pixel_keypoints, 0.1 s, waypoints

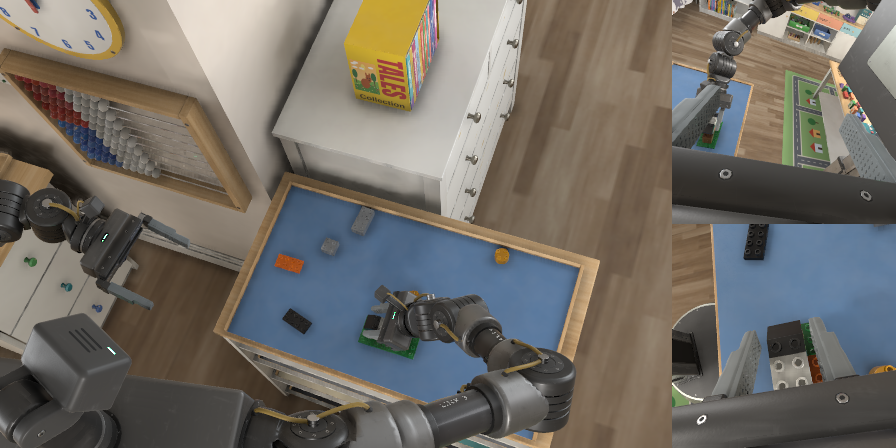R 80 207 1572, -51 14 85, 33 -88 34, 46. L -281 78 1217, 90 44 -3, -41 81 -42, 110. Camera 1615, -15 -41 -90

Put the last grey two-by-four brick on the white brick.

R570640497531664497541621497 L264521500308620500348521500
